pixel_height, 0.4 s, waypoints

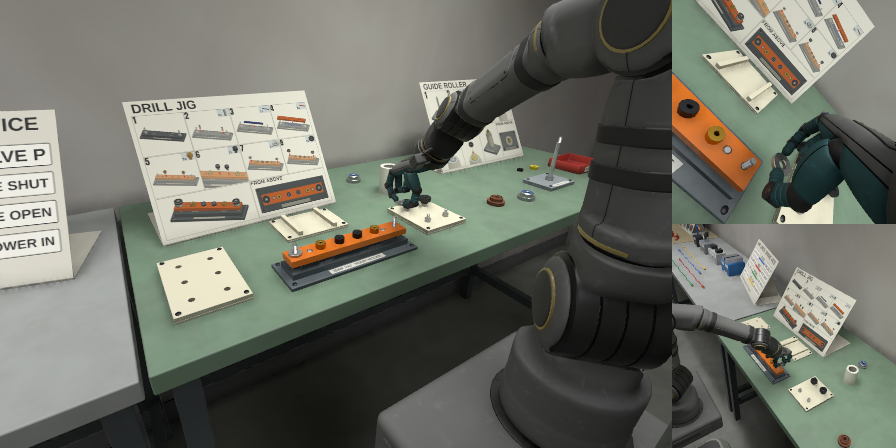R 133 287 675, 0 100 0, -53 0 85, 11, tips 14 23 90, 15 55 92, 6 38 53. Base. Camera 369, 0 44 90, 100 0 0

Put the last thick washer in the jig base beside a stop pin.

R395211074499501500489t500503499i501494497m500500500 B500500500
